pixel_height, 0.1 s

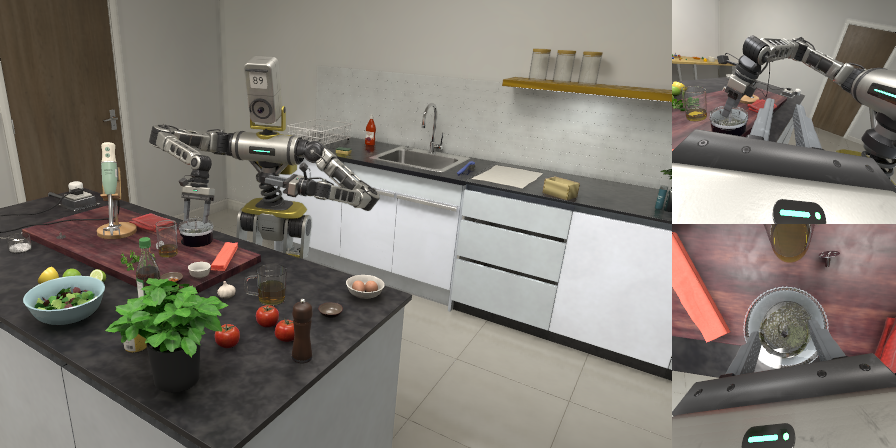R -501 711 1868, -8 95 -31, -97 0 25, 66. L -232 575 1957, -96 -10 25, 25 -1 97, 28. Base. Camera 831, 1 36 93, 100 -3 0

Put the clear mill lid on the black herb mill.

R195219118502500500510 L269179257500500500500 B500500500
